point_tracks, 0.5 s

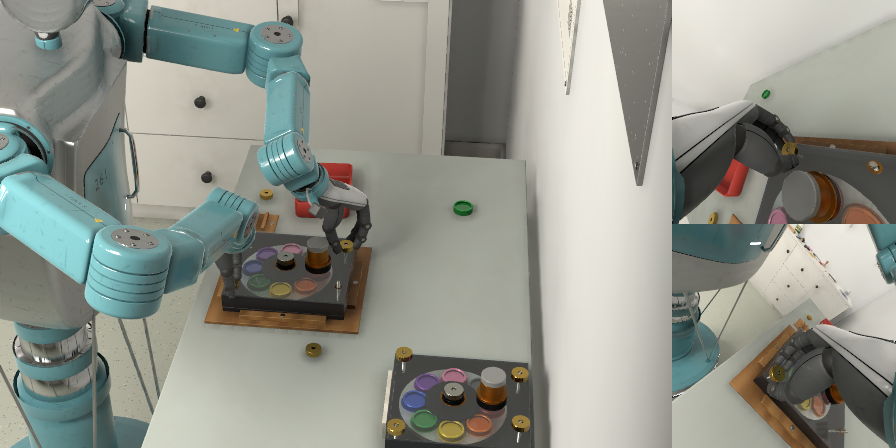R -167 91 1790, 1 83 56, -2 -56 83, 28, tips 15 25 124, 24 68 125, 7 68 125. L 16 32 1875, 0 83 56, -80 34 -49, 15, tips 14 -31 124, 24 -62 125, 6 -62 124. Base. Camera 1150, -1 -82 -57
0: (225.2, 217.8, 1.722)
1: (229.5, 289.2, 1.770)
2: (231.1, 271.2, 1.809)
3: (0.015, 0.025, 0.124)
4: (0.024, 0.068, 0.125)
5: (0.007, 0.068, 0.125)
10: (344.6, 181.6, 1.808)
11: (336.2, 246.0, 1.867)
12: (353.0, 238.6, 1.884)
13: (0.014, -0.031, 0.124)
14: (0.024, -0.062, 0.125)
15: (0.006, -0.062, 0.124)
base: (0.000, 0.000, 0.000)

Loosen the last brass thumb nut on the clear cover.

0: (224.5, 218.0, 1.723)
1: (219.8, 286.6, 1.777)
2: (238.6, 273.9, 1.804)
3: (0.016, 0.030, 0.123)
4: (0.023, 0.066, 0.124)
5: (0.007, 0.066, 0.124)
10: (344.4, 180.9, 1.807)
11: (343.4, 244.9, 1.867)
12: (345.9, 237.8, 1.884)
13: (0.017, -0.045, 0.120)
14: (0.023, -0.056, 0.123)
15: (0.006, -0.057, 0.122)
